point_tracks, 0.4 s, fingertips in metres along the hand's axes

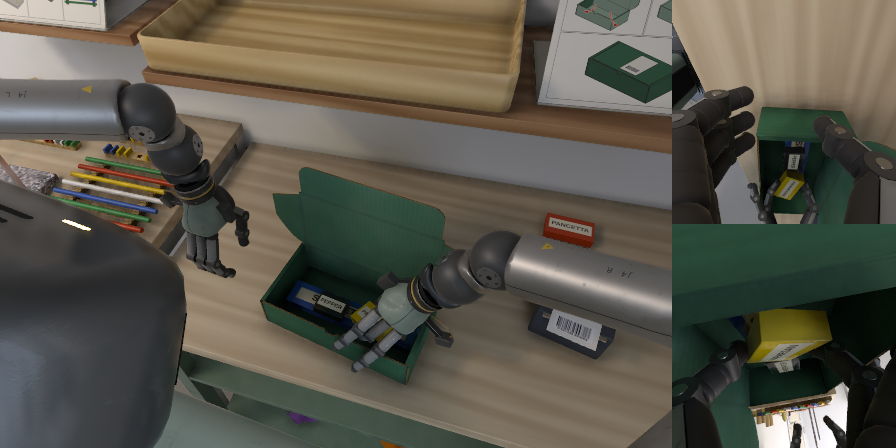R 61 172 796, -48 42 77, -50 59 -64, 45, tips 0 -39 145, 23 86 141, 0 24 146, -23 78 145. L -191 52 810, 19 69 70, 47 -68 56, 51, tips 0 35 145, 23 -34 146, 0 -33 147, -23 -33 146. Base. Camera 763, -6 -66 -75
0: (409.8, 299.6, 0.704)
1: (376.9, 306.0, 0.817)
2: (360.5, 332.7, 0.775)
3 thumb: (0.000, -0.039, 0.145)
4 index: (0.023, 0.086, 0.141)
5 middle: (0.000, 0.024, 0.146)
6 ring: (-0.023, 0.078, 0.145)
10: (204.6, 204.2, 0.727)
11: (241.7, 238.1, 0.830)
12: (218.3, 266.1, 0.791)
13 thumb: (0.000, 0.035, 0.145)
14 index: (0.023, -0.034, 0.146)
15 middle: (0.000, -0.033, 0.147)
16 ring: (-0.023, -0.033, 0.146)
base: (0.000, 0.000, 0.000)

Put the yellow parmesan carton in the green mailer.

0: (410.5, 301.2, 0.709)
1: (377.9, 306.0, 0.823)
2: (361.2, 333.8, 0.781)
3 thumb: (0.000, -0.041, 0.145)
4 index: (0.023, 0.084, 0.142)
5 middle: (0.000, 0.025, 0.146)
10: (205.2, 203.9, 0.728)
11: (242.0, 238.0, 0.831)
12: (218.8, 265.8, 0.791)
14 index: (0.023, -0.034, 0.147)
16 ring: (-0.023, -0.034, 0.146)
